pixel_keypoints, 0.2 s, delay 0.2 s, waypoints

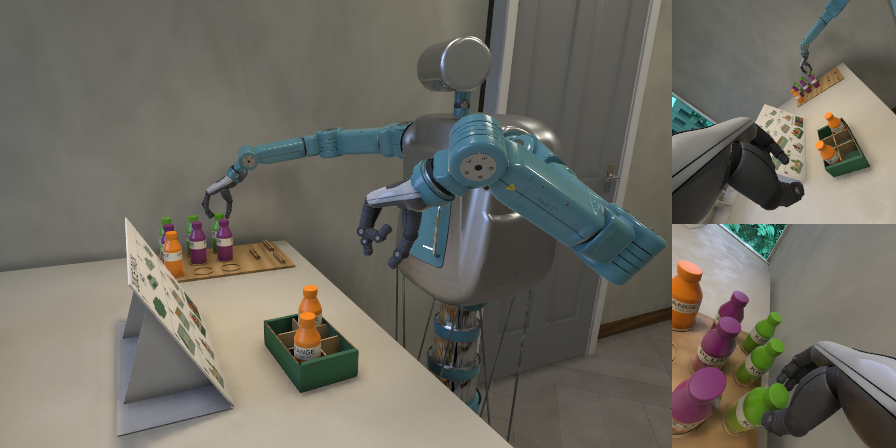R -399 -33 1618, -2 96 27, -99 -4 9, 40, tips 15 19 124, 21 74 125, 5 74 125. L 69 45 721, -17 91 39, 75 37 -54, 17, tips 15 -24 124, 15 -70 125, 6 -43 74. Base. Camera 1408, 2 -96 -27

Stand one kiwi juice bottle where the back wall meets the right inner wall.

R381432500389485500376484500t500506500i500492500m500494500 L561431500555551499533534502t500501500i500500500m500500500 B500501500
